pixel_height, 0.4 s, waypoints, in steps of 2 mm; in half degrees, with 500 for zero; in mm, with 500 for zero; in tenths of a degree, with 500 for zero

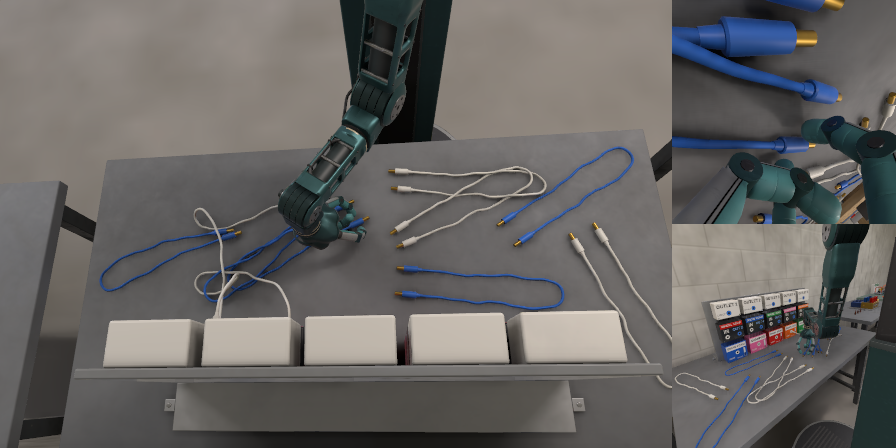R -82 1027 351, 54 80 26, 72 -60 34, 36, tips 0 29 106, 22 12 152, -22 12 152. Base. Camera 1799, -11 94 32, 99 11 0

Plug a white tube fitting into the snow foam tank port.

R350220400501501500499t500500499i499499500m501500500 B500500500
